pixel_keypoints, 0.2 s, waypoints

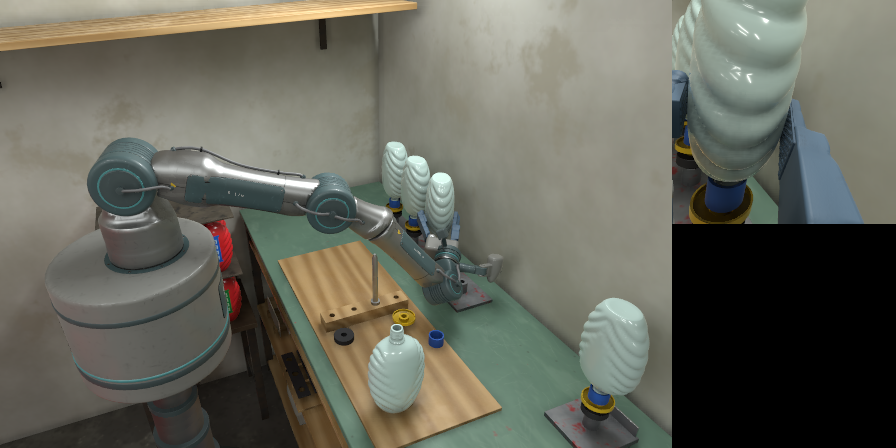R 326 -16 1412, 26 -70 67, 96 15 -23, 80. Base. Camera 867, -5 -87 -49

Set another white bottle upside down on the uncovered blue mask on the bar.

R610538500596486501636495500 B500500500
